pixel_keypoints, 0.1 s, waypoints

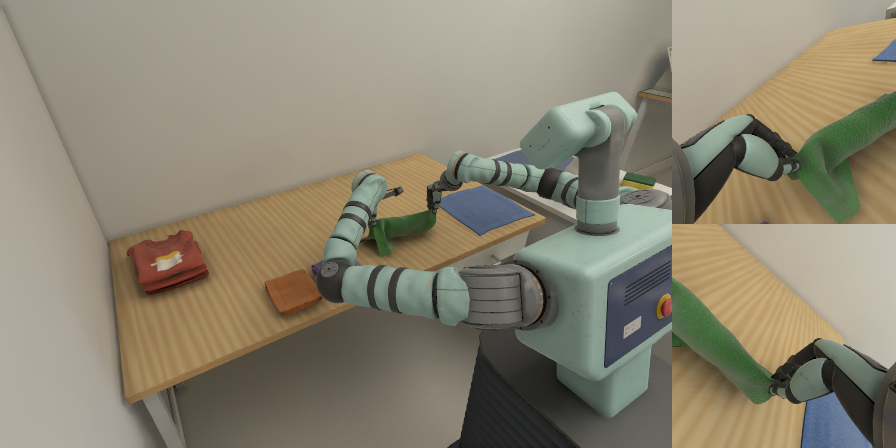R 305 -47 1237, -1 87 49, -30 -47 83, 0, tips 13 32 105, 18 44 106, 5 43 105. L 109 -7 1185, 28 77 57, 38 45 -81, 0, tips 14 -31 105, 18 -44 106, 4 -43 104. Base. Camera 1523, -4 -84 -55

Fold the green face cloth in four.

R612406475609463474604460475t505535480i497477487m499489493 L536430468547485466544481467t503465480i496525486m501508495 B500500500
